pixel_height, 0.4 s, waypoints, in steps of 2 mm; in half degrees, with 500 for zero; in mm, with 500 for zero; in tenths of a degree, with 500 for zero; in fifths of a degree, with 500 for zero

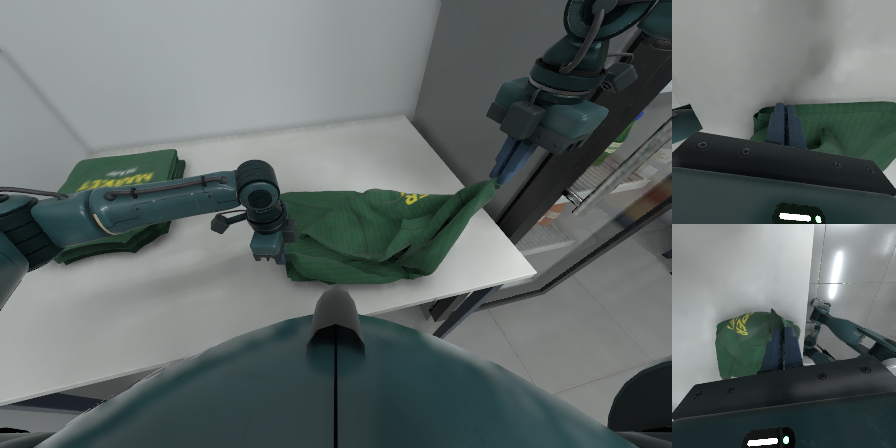R 263 252 316, 0 100 0, 43 -1 -90, 4. L -121 468 297, 1 100 0, 5 0 100, 3. Base. Head 0 50. Camera 1306, 0 77 64, 100 0 0

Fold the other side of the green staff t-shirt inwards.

R502172527500500500502 L275249443500492500497 B500500500
